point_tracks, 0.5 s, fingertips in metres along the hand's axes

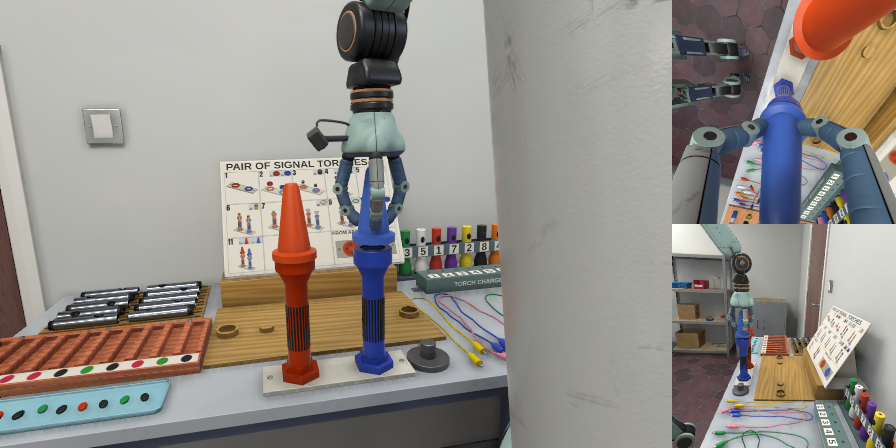R 54 -9 591, 3 98 20, -3 -20 98, 35, tips 0 -27 146, 22 12 146, -22 13 146. Base. Camera 351, -3 -98 -19
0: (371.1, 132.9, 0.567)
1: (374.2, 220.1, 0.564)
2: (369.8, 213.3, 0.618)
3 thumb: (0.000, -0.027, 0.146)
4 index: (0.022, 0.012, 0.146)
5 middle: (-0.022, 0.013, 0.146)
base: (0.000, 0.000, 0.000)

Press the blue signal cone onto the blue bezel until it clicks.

0: (369.8, 140.4, 0.570)
1: (372.1, 226.0, 0.574)
2: (369.1, 220.8, 0.613)
3 thumb: (0.000, -0.007, 0.137)
4 index: (-0.003, -0.001, 0.132)
5 middle: (0.002, -0.002, 0.132)
